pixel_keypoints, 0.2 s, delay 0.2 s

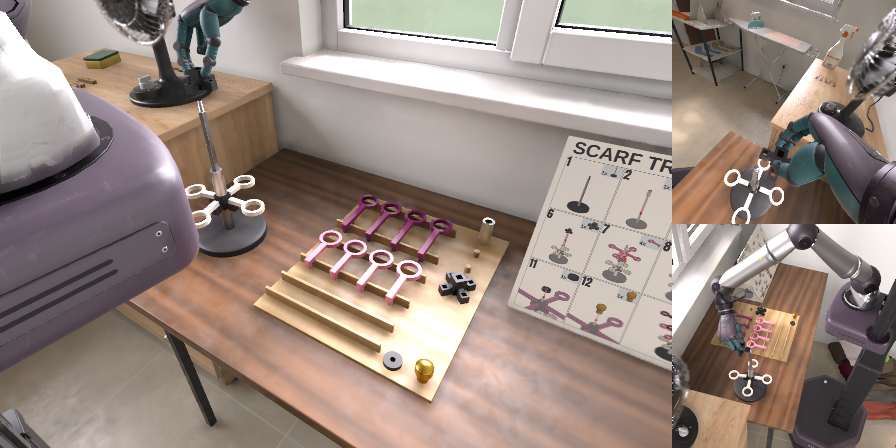R -247 -277 726, -15 95 29, -90 -25 37, 17, tips 15 30 124, 24 62 125, 6 62 126, -10 43 56, -22 42 51. Base. Camera 563, -3 -79 -61

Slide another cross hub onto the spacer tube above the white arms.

R364163471365277476355275469t502514496i499493498m500492497r500500500l501499501 B500500500
